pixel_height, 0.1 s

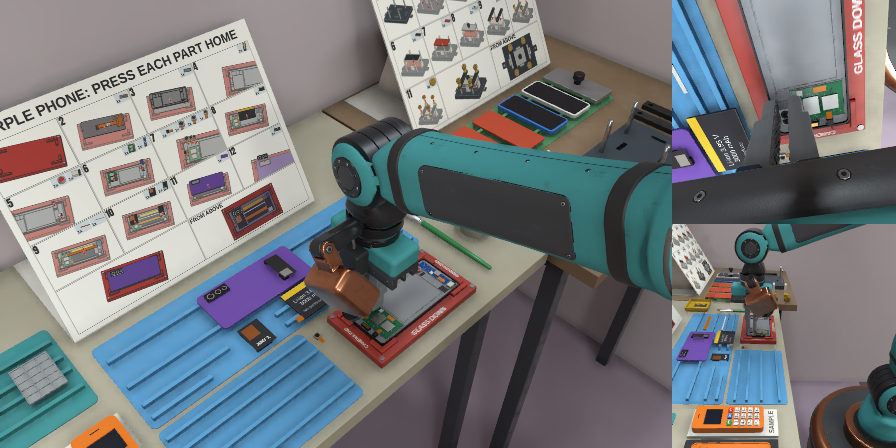R 49 674 588, 0 100 0, 68 0 -73, 9. Camera 702, 0 68 73, 100 0 0

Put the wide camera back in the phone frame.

R370297025500500500498
